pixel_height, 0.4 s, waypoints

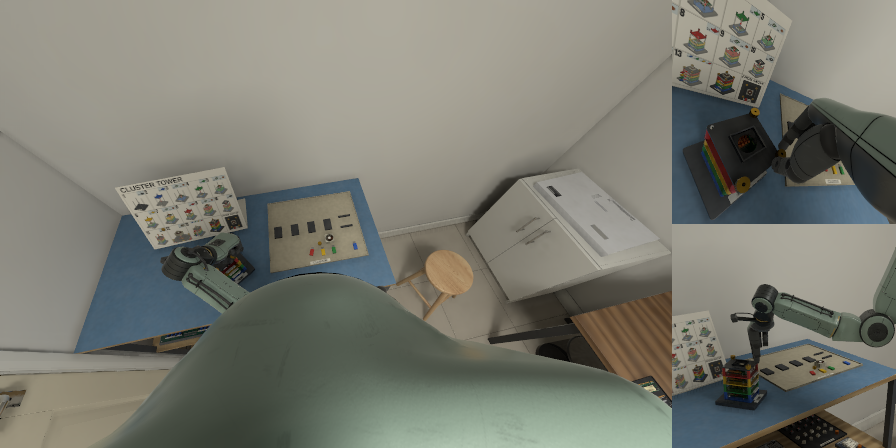R -393 783 347, 0 100 0, 23 0 97, 6, tips 20 39 148, 21 74 150, 8 54 76, -14 51 68. Base. Camera 941, 0 85 53, 100 0 0

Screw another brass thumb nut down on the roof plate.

R231255158500432500505t499497500i499502500m500500500r500500500 B500500500
